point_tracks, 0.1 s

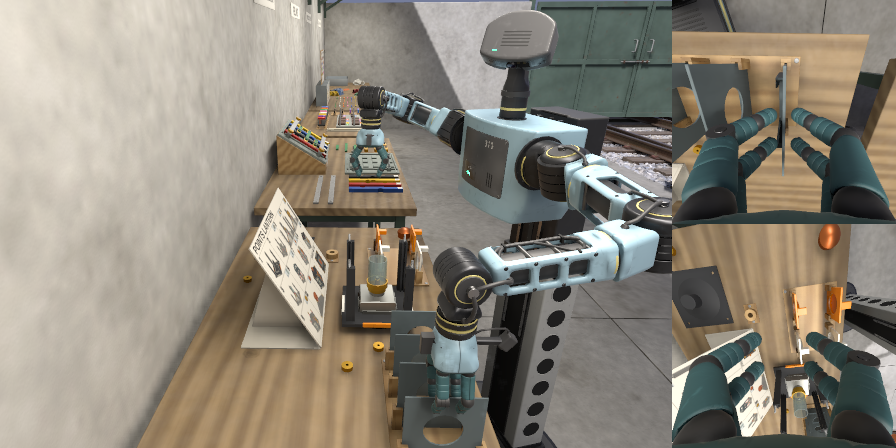R 104 -164 1365, 0 92 39, 99 6 -15, 45, tips 19 -31 131, 19 31 131, -19 31 131, -19 -31 131. L 176 277 699, 0 92 39, -2 39 -92, 14, tips 19 15 131, 19 -15 131, -19 -15 131, -19 16 131. Base. Camera 676, 0 -92 -39
0: (369.6, 131.3, 1.318)
1: (357.9, 169.6, 1.370)
2: (379.0, 170.5, 1.360)
3: (0.019, -0.031, 0.131)
4: (0.019, 0.031, 0.131)
5: (-0.019, 0.031, 0.131)
6: (-0.019, -0.031, 0.131)
10: (453.3, 335.3, 0.652)
11: (447.8, 405.5, 0.684)
12: (443.3, 389.4, 0.715)
13: (0.019, 0.015, 0.131)
14: (0.019, -0.015, 0.131)
15: (-0.019, -0.015, 0.131)
16: (-0.019, 0.016, 0.131)
base: (0.000, 0.000, 0.000)

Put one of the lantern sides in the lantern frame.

0: (369.8, 131.4, 1.318)
1: (358.0, 169.8, 1.369)
2: (379.2, 170.7, 1.360)
4: (0.019, 0.032, 0.131)
5: (-0.019, 0.032, 0.131)
6: (-0.019, -0.032, 0.131)
10: (452.8, 340.5, 0.655)
11: (447.4, 410.2, 0.687)
12: (443.0, 393.9, 0.718)
13: (0.019, 0.015, 0.132)
